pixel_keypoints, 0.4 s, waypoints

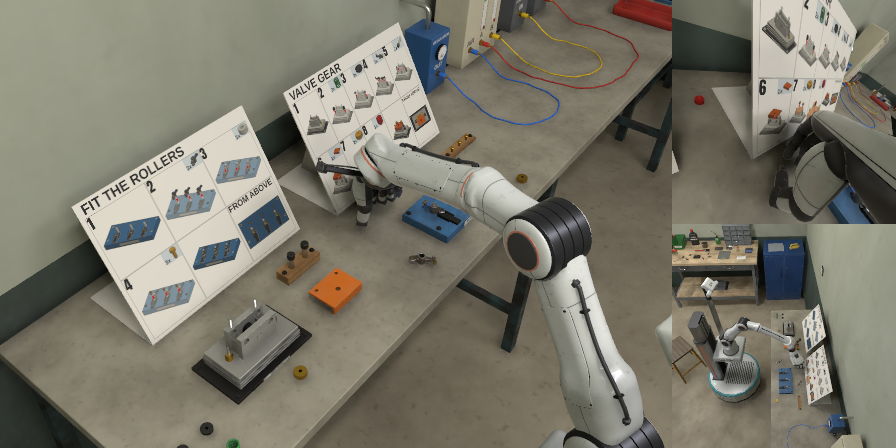R 62 -25 1666, -9 73 68, 16 -66 74, 9, tips 25 45 154, 25 89 156, 9 62 103, -14 57 92, -30 56 83. Base. Camera 1099, 0 -75 -67

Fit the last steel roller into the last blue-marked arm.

R533426503525492504527482501t500502499i500497499m500500500r500501499l501500500 B500501500
